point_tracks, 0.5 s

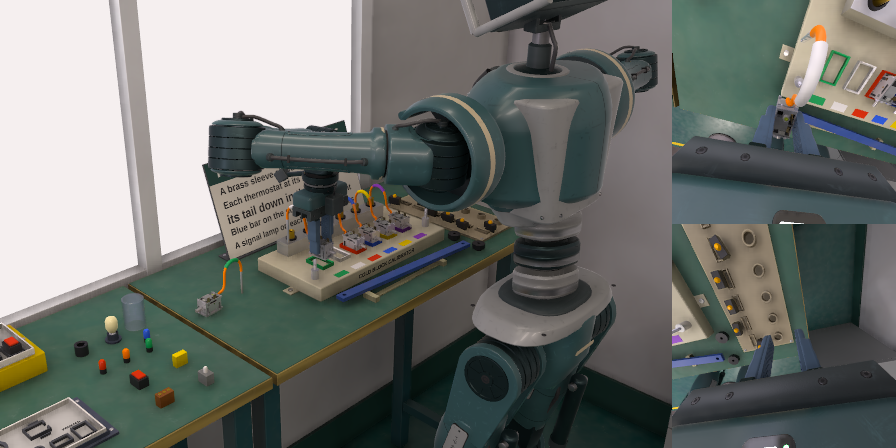R 372 -138 2024, 0 91 43, 70 -30 64, 31. L -30 40 1653, 0 91 41, 64 -31 70, 24. Base. Camera 849, 0 -91 -42
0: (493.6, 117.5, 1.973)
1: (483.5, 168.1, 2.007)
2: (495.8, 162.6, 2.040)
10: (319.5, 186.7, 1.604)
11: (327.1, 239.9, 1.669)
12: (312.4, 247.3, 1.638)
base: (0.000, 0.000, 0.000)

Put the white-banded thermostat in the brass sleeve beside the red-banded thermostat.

0: (493.6, 117.5, 1.973)
1: (483.5, 168.2, 2.007)
2: (495.8, 162.7, 2.040)
10: (333.8, 166.4, 1.708)
11: (339.5, 217.8, 1.770)
12: (327.9, 222.8, 1.747)
